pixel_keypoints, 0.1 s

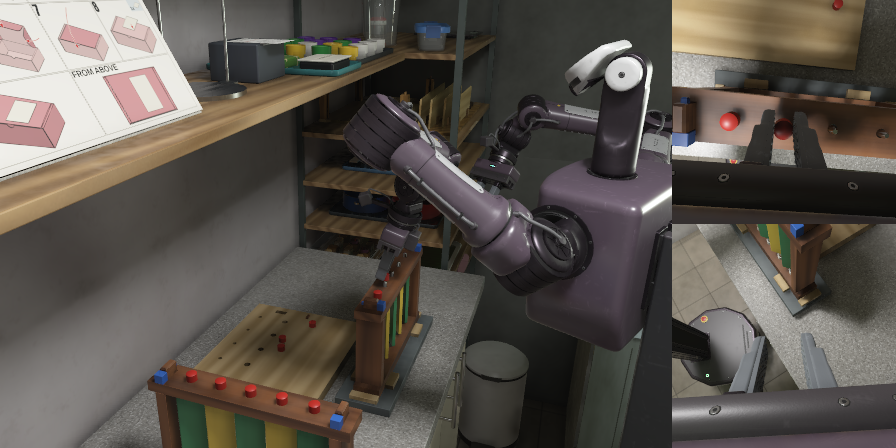R 359 -43 1552, -47 88 -8, -65 -28 71, 30. L 99 100 1302, -28 85 45, 34 -35 87, 16. Base. Camera 828, 0 -93 -37

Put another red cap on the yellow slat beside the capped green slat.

R661412500 L564500502547569496544574507 B500500500
